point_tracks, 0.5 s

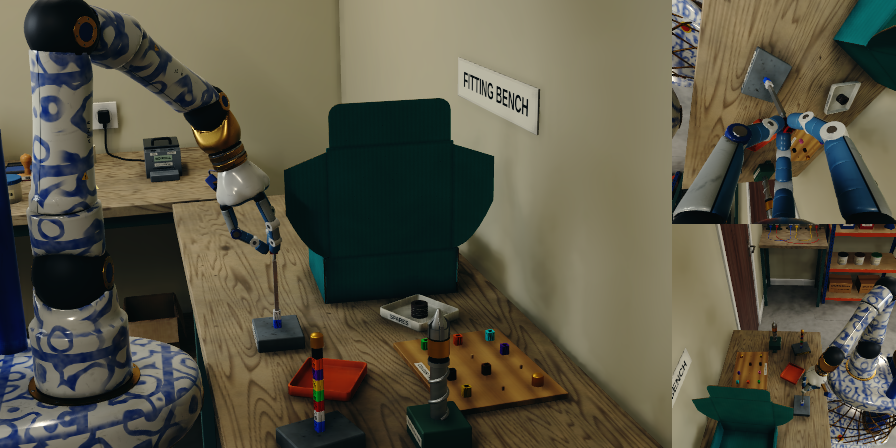R -114 33 1692, 37 87 32, 92 -40 3, 8, tips 0 -8 147, 12 6 147, -13 7 148. Base. Camera 1554, -3 -96 -30
0: (238.2, 179.2, 1.654)
1: (259.3, 245.8, 1.691)
2: (274.6, 239.1, 1.692)
3: (0.000, -0.008, 0.147)
4: (0.012, 0.006, 0.147)
5: (-0.013, 0.007, 0.148)
base: (0.000, 0.000, 0.000)

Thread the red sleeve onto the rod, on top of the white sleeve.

0: (239.3, 197.5, 1.663)
1: (261.3, 263.0, 1.701)
2: (274.5, 257.1, 1.701)
4: (0.009, 0.005, 0.146)
5: (-0.009, 0.006, 0.147)
